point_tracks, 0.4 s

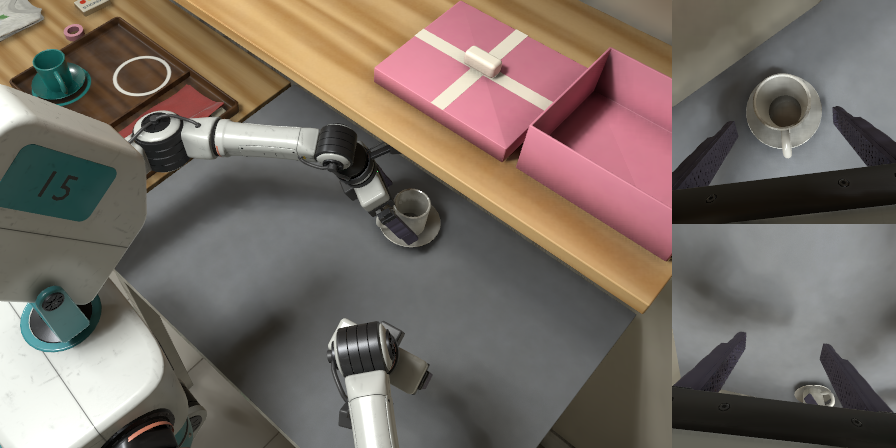R 88 213 1053, 22 24 95, -85 -42 30, 100. L 119 -28 1316, 46 38 80, 31 78 -54, 128. Camera 1140, -1 -57 -82
0: (380.0, 356.0, 0.939)
1: (426.4, 379.4, 1.035)
2: (358.5, 342.0, 1.071)
10: (370.6, 182.2, 1.220)
11: (410.2, 239.0, 1.276)
12: (383.2, 180.3, 1.356)

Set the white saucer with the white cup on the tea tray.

0: (380.0, 355.9, 0.939)
1: (426.4, 379.3, 1.035)
2: (358.4, 341.9, 1.071)
10: (381.4, 193.7, 1.259)
11: (419.7, 248.0, 1.315)
12: (393.0, 190.1, 1.395)
